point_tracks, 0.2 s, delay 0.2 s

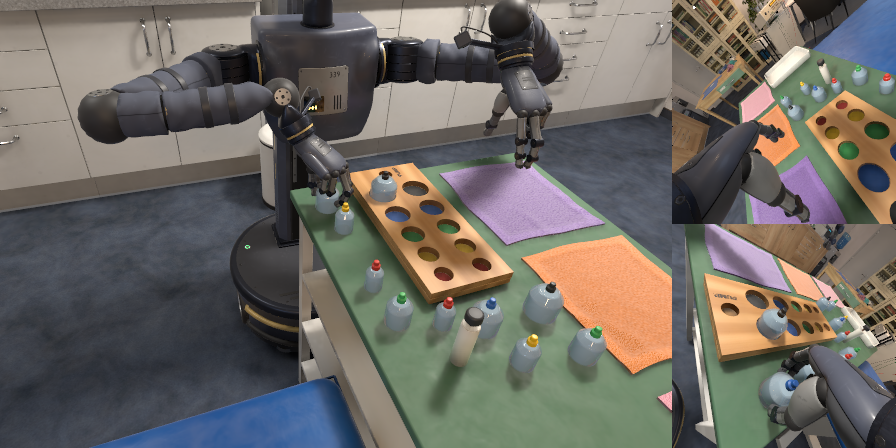R -17 -61 976, -6 78 63, 88 33 -33, 43, tips 15 17 124, 24 75 126, 6 75 125, -10 40 62, -21 39 56. L 316 -147 862, -5 78 63, -30 -61 73, 96, tips 15 12 123, 23 -106 124, 6 -106 125, -10 -40 66, -21 -39 60. Base. Camera 600, 5 -78 -63
0: (329.6, 143.6, 0.900)
1: (313.8, 189.4, 0.986)
2: (340.1, 198.7, 0.965)
3: (0.015, 0.017, 0.124)
4: (0.024, 0.075, 0.126)
5: (0.006, 0.075, 0.125)
6: (-0.010, 0.040, 0.062)
7: (-0.021, 0.039, 0.056)
10: (524.5, 82.1, 0.787)
11: (487.5, 129.9, 0.904)
12: (523.0, 160.3, 0.820)
13: (0.015, 0.012, 0.123)
14: (0.023, -0.106, 0.124)
15: (0.006, -0.106, 0.125)
16: (-0.010, -0.040, 0.066)
17: (-0.021, -0.039, 0.060)
base: (0.000, 0.000, 0.000)

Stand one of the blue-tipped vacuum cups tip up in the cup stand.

0: (329.8, 139.8, 0.895)
1: (317.0, 187.2, 0.978)
2: (337.3, 194.4, 0.962)
3: (0.016, 0.032, 0.121)
4: (0.023, 0.066, 0.124)
5: (0.006, 0.068, 0.123)
6: (-0.010, 0.041, 0.058)
7: (-0.021, 0.040, 0.053)
10: (524.4, 82.0, 0.787)
11: (487.5, 129.8, 0.904)
12: (523.0, 160.2, 0.820)
17: (-0.021, -0.039, 0.059)
